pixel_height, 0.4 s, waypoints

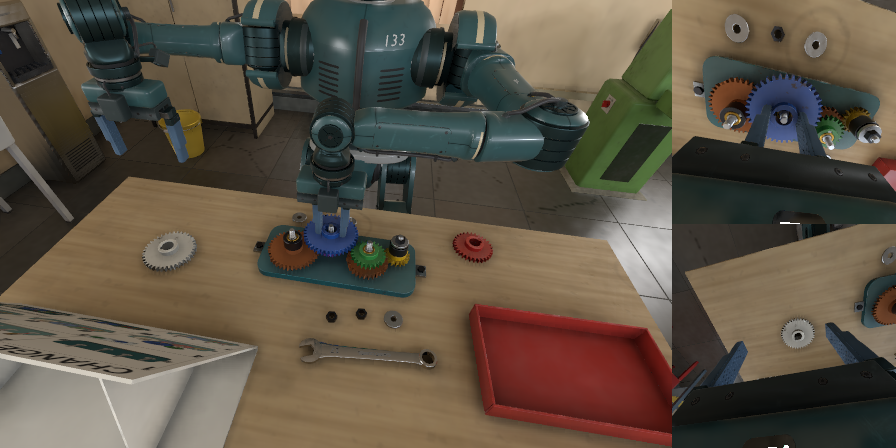R -325 321 513, 0 100 1, 99 0 -15, 110. L 3 431 436, 0 100 0, 99 0 -16, 35. Base. Camera 502, 2 69 72, 100 -3 0

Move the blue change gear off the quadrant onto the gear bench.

R150149182500500500500 L330212109500500500490 B500500500
